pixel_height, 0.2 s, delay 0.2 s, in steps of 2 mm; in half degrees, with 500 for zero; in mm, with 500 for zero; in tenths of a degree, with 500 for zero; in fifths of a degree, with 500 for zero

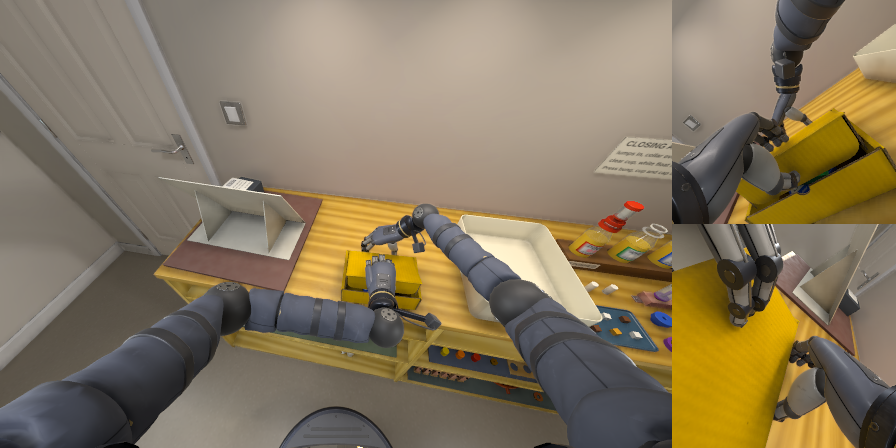R 152 656 485, 0 100 0, -98 0 18, 79, tips 14 1 125, 20 95 126, 4 95 125, -12 96 122, -27 97 106. L 137 590 359, 7 86 50, -11 50 -86, 48, tips 15 -15 124, 21 -78 126, 4 -78 125, -13 -76 122, -28 -78 109. Base. Head 0 46. Camera 1542, 0 72 70, 100 0 0

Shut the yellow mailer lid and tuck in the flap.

R379255443500500500493t501505500i501497500m500499500r500500500l500500500 L382278474482500503504t500503500i500496500m500497500r500494500l500494500
